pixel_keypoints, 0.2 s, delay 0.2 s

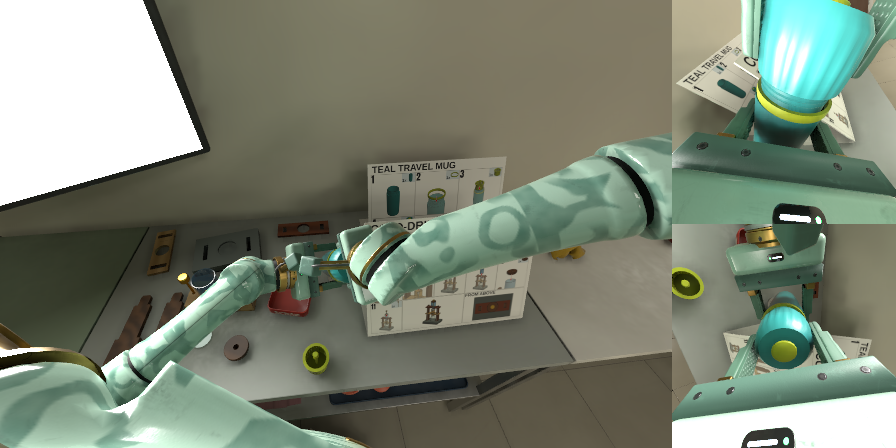R 23 77 488, -19 16 97, -26 -96 11, 68. L 17 88 569, 90 -8 43, 15 98 -13, 67. Base. Head 22 46. Camera 669, 0 -70 -72

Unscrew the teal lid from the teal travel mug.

R539549374521584406510522405 L455570502509582501503532502
